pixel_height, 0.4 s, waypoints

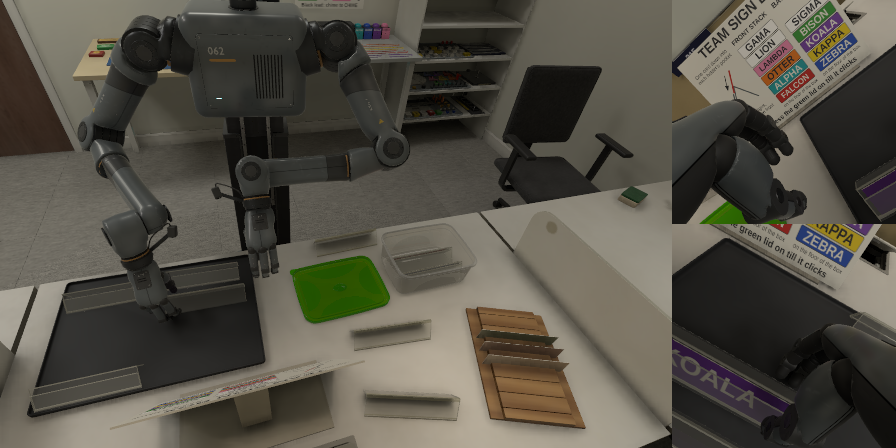R -354 780 533, 12 94 32, 26 28 -92, 43, tips 17 17 123, 26 76 124, 6 77 125, -13 40 67. L -141 679 578, 2 100 -5, -28 5 96, 39, tips 17 -19 124, 26 -75 125, 6 -75 124, -15 -75 121. Base. Camera 814, 5 68 73, 100 -7 0

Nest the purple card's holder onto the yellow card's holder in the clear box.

R172299034500500500501t500499500i500500500m500500500r500500500 L233281085499500500499t500499500i500500500m500500500r500500500 B500500500
